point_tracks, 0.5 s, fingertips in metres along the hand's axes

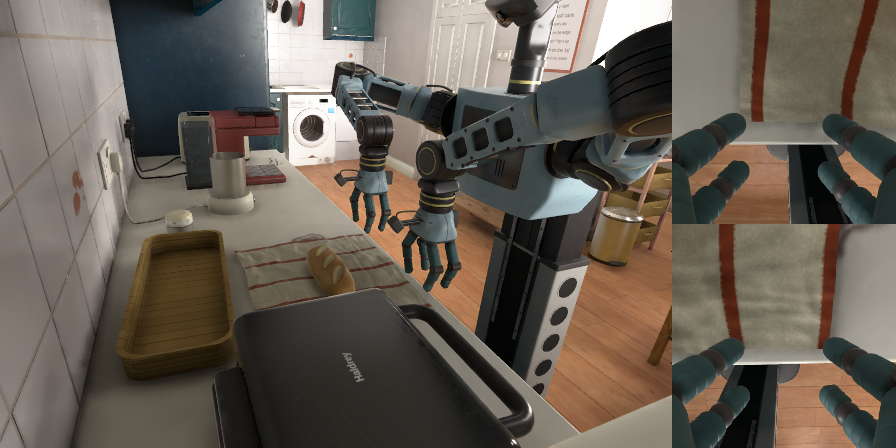R 79 -7 980, -3 91 40, -36 -39 85, 50, tips 19 -33 131, 19 33 131, -19 33 131, -19 -33 131. L 171 94 756, -3 92 40, -36 -38 85, 49, tips 19 33 131, 19 -32 131, -19 -32 131, -19 32 131. Base. Camera 442, 3 -92 -40
0: (370.7, 172.9, 0.932)
1: (373.8, 225.9, 0.950)
2: (361.6, 214.9, 1.010)
3 thumb: (0.019, -0.033, 0.131)
4 index: (0.019, 0.033, 0.131)
5 middle: (-0.019, 0.033, 0.131)
6 ring: (-0.019, -0.033, 0.131)
10: (433.8, 213.9, 0.708)
11: (416.0, 264.1, 0.785)
12: (436.1, 282.0, 0.727)
13 thumb: (0.019, 0.033, 0.131)
14 index: (0.019, -0.032, 0.131)
15 middle: (-0.019, -0.032, 0.131)
16 ring: (-0.019, 0.032, 0.131)
base: (0.000, 0.000, 0.000)

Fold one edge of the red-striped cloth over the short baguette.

0: (370.7, 189.7, 0.950)
1: (373.7, 241.4, 0.969)
2: (361.6, 229.7, 1.029)
3 thumb: (0.019, -0.033, 0.130)
10: (431.2, 234.9, 0.727)
11: (413.8, 281.8, 0.804)
12: (433.4, 300.8, 0.745)
14 index: (0.019, -0.033, 0.131)
15 middle: (-0.019, -0.033, 0.131)
16 ring: (-0.019, 0.033, 0.131)
base: (0.000, 0.000, -0.001)
